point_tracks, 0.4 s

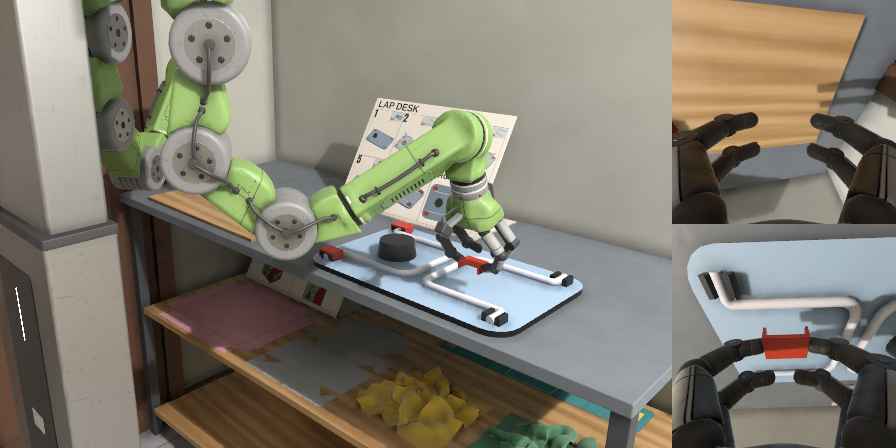R 256 67 1164, 24 81 53, -69 -24 68, 38, tips 18 -24 131, 18 29 131, -18 18 128, -18 -18 128. L -346 -166 1754, 8 78 62, -71 -39 59, 52, tips 19 34 133, 18 -34 133, -18 -34 133, -18 34 133. Base. Camera 518, 0 -95 -32
0: (471.4, 205.0, 1.100)
1: (494.4, 265.9, 1.144)
2: (466.7, 256.7, 1.183)
3: (0.018, -0.024, 0.131)
4: (0.018, 0.029, 0.131)
5: (-0.018, 0.018, 0.128)
6: (-0.018, -0.018, 0.128)
10: (195.1, 120.8, 1.679)
11: (196.7, 156.0, 1.775)
12: (212.9, 165.1, 1.732)
13: (0.019, 0.034, 0.133)
14: (0.018, -0.034, 0.133)
15: (-0.018, -0.034, 0.133)
16: (-0.018, 0.034, 0.133)
base: (0.000, 0.000, 0.000)

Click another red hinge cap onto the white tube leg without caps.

0: (493.9, 232.4, 1.034)
1: (513.5, 294.7, 1.083)
2: (491.4, 286.9, 1.112)
3: (0.018, -0.018, 0.128)
4: (0.018, 0.017, 0.127)
5: (-0.018, 0.017, 0.127)
6: (-0.018, -0.016, 0.127)
10: (195.2, 120.7, 1.679)
11: (196.7, 155.9, 1.774)
12: (213.0, 165.1, 1.732)
13: (0.018, 0.035, 0.133)
